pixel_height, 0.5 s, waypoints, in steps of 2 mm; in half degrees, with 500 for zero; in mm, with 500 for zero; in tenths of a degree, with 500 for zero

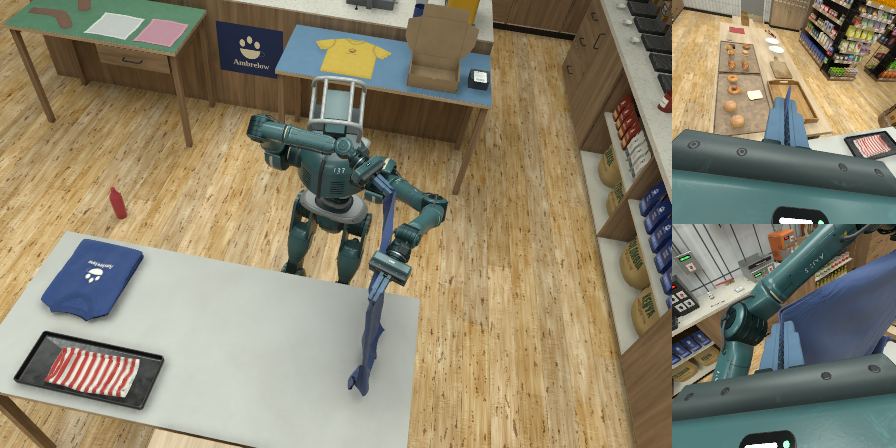R 259 1177 1188, 72 27 -64, -66 2 -75, 3. L 188 1174 775, -48 28 -83, -87 0 50, 3. Base. Camera 2618, 5 75 66, 100 -7 0

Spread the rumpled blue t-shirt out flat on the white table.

R367200688508509503502 L347305689507507491497 B500500500
